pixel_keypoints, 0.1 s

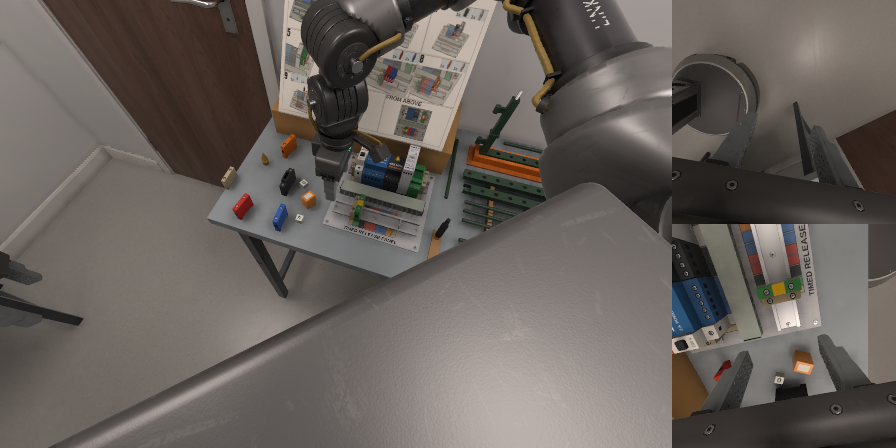R 2 -93 619, 0 48 88, -32 83 -46, 71. L -441 106 415, 0 49 87, -44 -78 44, 57. Base. Camera 1389, 0 -48 -88

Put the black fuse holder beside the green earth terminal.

R474364537486402532470451529 L114563501 B500500500
